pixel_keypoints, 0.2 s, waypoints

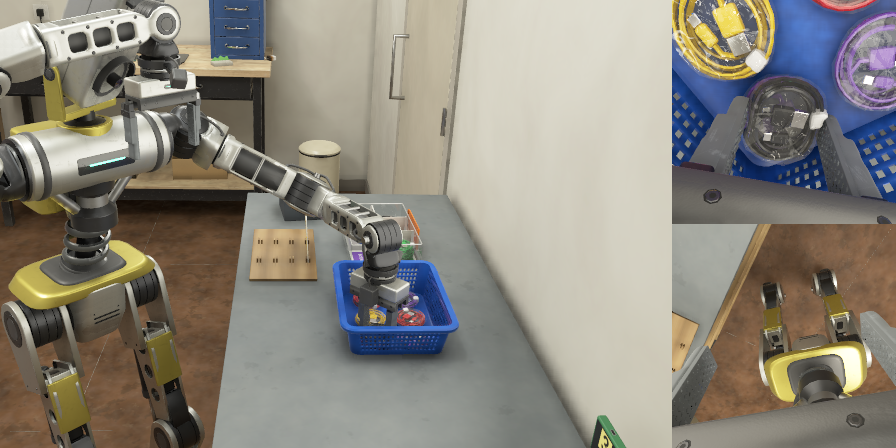R -297 -138 1219, -3 91 41, -69 28 -67, 110. L 82 214 1421, -3 91 41, 78 28 -56, 52. Base. Camera 805, 4 -91 -41

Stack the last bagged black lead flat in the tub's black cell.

L543573498553660499526642497 B500500500
